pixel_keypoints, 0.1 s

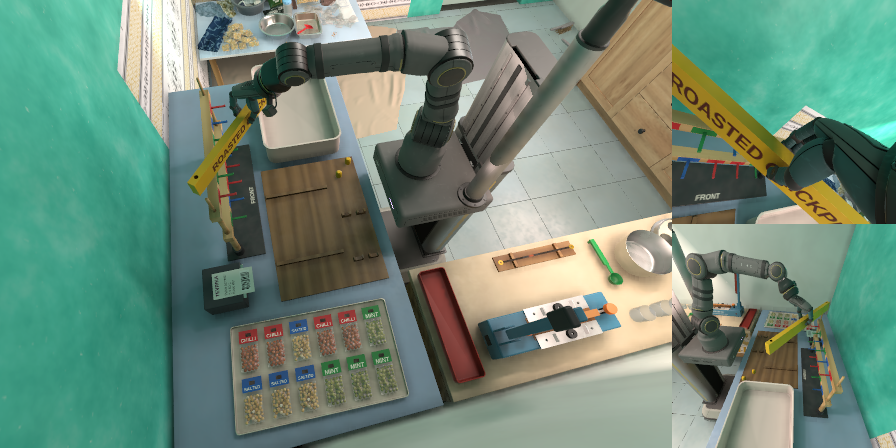R -220 -259 801, -19 46 87, -91 -42 2, 13, tips 13 26 104, 17 51 105, 4 51 105. Base. Camera 1001, 3 -44 -90

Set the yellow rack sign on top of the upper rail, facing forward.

R396271502404338500396335498t502521492i499488495m499493498 B500500500
